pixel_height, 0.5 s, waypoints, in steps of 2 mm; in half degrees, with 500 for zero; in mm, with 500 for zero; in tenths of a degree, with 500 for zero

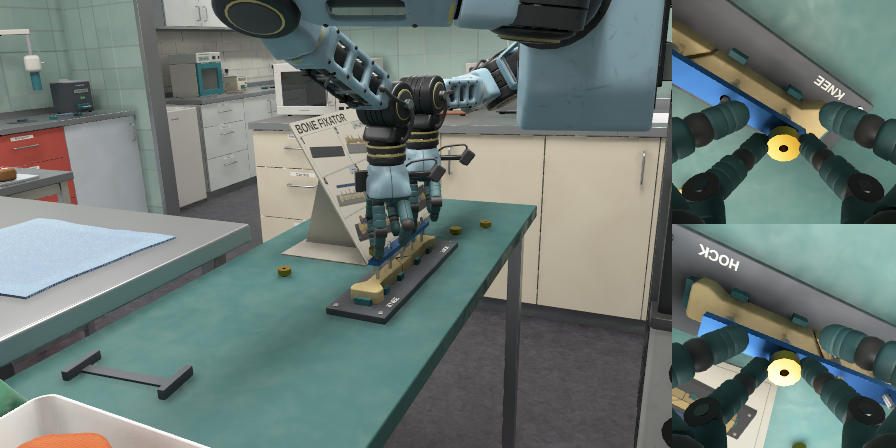R 140 300 995, 0 100 0, -5 0 -100, 37, tips 19 -26 111, 19 26 111, -19 18 133, -19 -17 133. L 67 299 866, -1 100 0, 10 0 -99, 36, tips 19 26 110, 19 -26 110, -19 -17 133, -19 17 133. Base. Camera 1239, -2 29 96, 100 5 0

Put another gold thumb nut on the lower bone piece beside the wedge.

R421220470500514500501t500500500i500500500m500488497r500513496 L388245470500528500500t500499500i500499500m500513496r500486495 B501500500
